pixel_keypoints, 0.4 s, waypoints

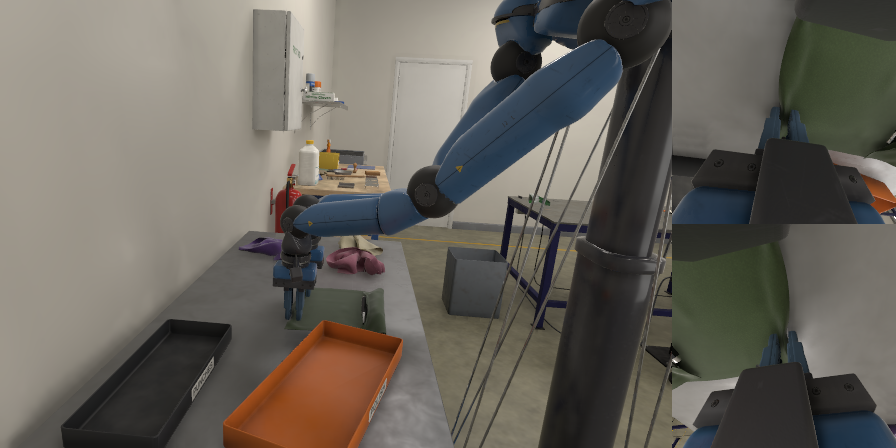R -86 178 1137, -5 97 24, -99 -7 7, 14. L -100 211 1004, -6 97 25, 100 7 -6, 15. Base. Camera 469, 5 -97 -24

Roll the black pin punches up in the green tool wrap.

R471536501473600501464599500 L461563501464635501454633500 B500500500
